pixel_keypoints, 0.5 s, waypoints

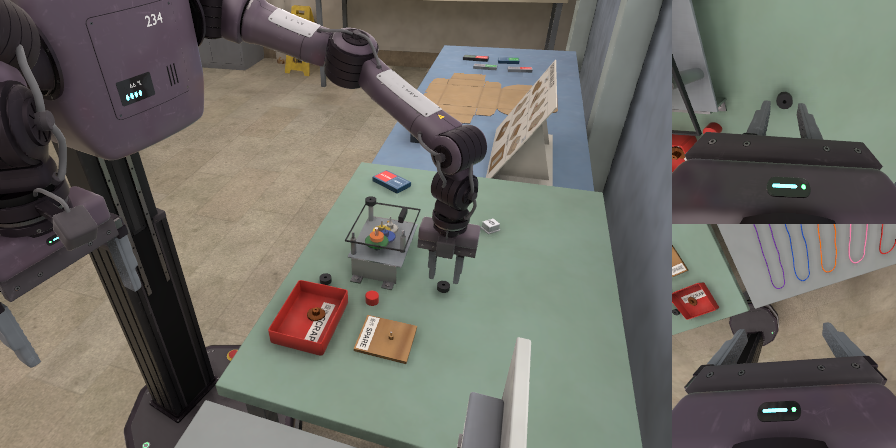R -264 92 502, 5 81 58, -53 51 -68, 110. L 223 103 992, 4 82 57, 94 17 -31, 38. Base. Camera 711, -5 -82 -58

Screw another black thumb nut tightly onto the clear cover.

R201489501298577500187695500 L611521518620593517593585517 B500500500
